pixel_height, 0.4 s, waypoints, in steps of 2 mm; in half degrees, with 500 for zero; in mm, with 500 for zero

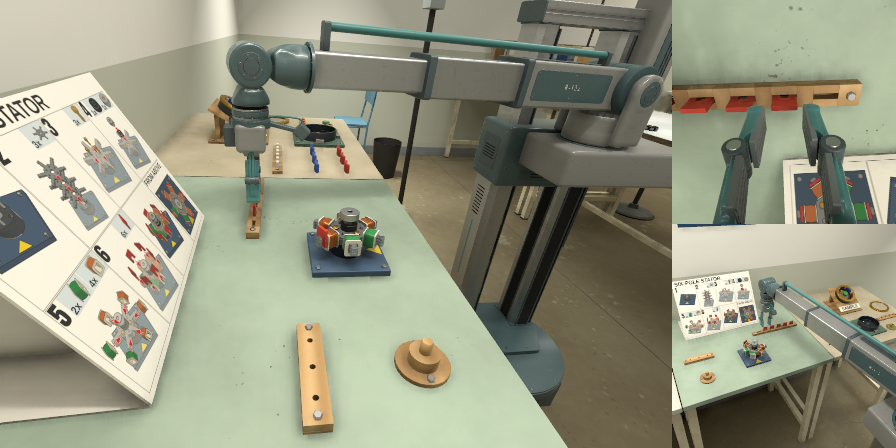R -140 290 666, 1 100 0, 14 0 -99, 31. Camera 1204, 3 47 88, 100 -7 0

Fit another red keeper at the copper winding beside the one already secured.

R253200446500500501500
